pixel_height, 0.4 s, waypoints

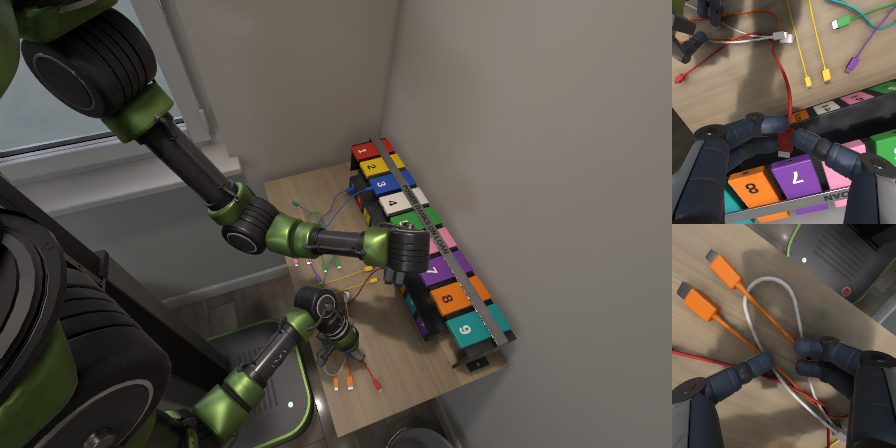R 21 904 225, 0 100 0, -83 0 56, 19, tips 0 -18 129, 12 18 131, -12 18 131. L 147 733 371, 0 100 0, 11 0 99, 7, tips 0 16 127, 12 -4 131, -12 -12 130. Base. Camera 910, 1 82 58, 100 -1 0

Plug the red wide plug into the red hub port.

R340348003500500500502t500499501i500500500m500500500 L390261193499496492493t500494497i500507495m500507497 B500500500
